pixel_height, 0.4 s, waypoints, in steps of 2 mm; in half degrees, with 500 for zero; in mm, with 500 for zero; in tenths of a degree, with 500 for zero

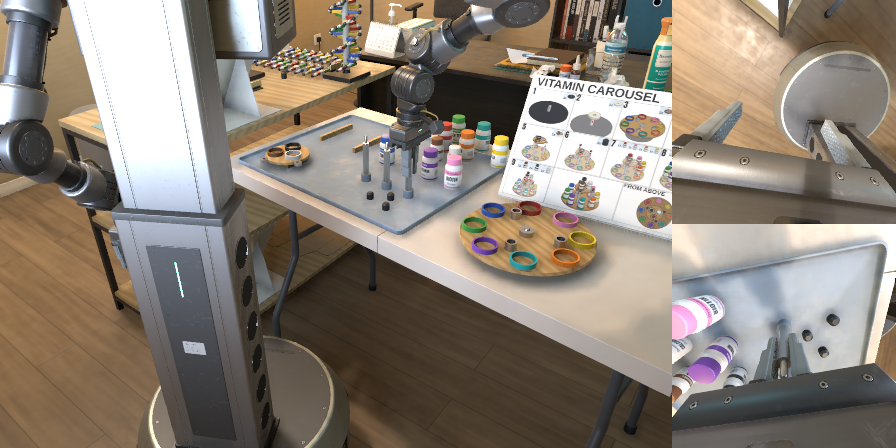R 158 577 1207, 0 100 0, -65 0 -76, 15. L -507 789 1140, 4 100 8, 95 -2 -30, 110. Base. Camera 1373, -2 51 86, 100 3 0

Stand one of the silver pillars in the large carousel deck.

R411153420500500500485 L145265292 B500500500
